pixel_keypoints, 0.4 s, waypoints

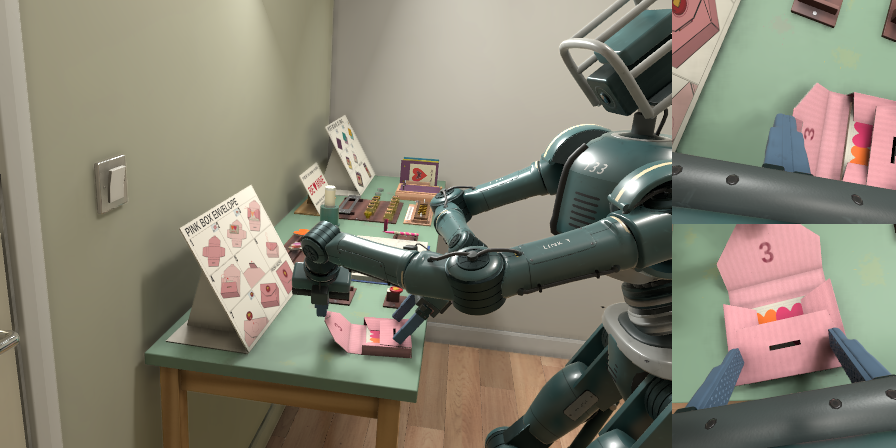R 130 207 1273, -61 74 27, 7 -28 96, 92. L -29 175 1276, -2 68 73, 99 9 -6, 0. Base. Camera 597, 4 -96 -29

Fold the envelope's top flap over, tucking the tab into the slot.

R599592503563674503561637503 L509571497515627497502625497 B500500500
